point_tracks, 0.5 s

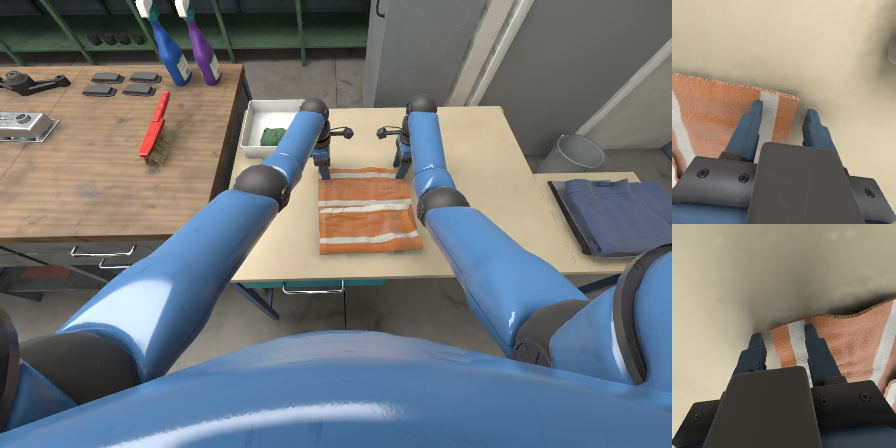R 212 -184 892, -7 54 84, 3 84 -54, 45. L -34 -182 891, 11 49 86, -3 -87 50, 47. Base. Camera 1511, 0 -48 -88
0: (408.7, 139.7, 0.792)
1: (396.4, 161.5, 0.910)
2: (399.6, 175.7, 0.875)
10: (319.1, 141.8, 0.787)
11: (324.7, 161.3, 0.907)
12: (324.9, 176.7, 0.874)
base: (0.000, 0.000, 0.000)

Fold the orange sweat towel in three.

0: (408.4, 140.9, 0.795)
1: (396.2, 162.4, 0.914)
2: (399.3, 176.6, 0.878)
10: (319.2, 142.6, 0.790)
11: (324.7, 161.9, 0.911)
12: (324.9, 177.2, 0.877)
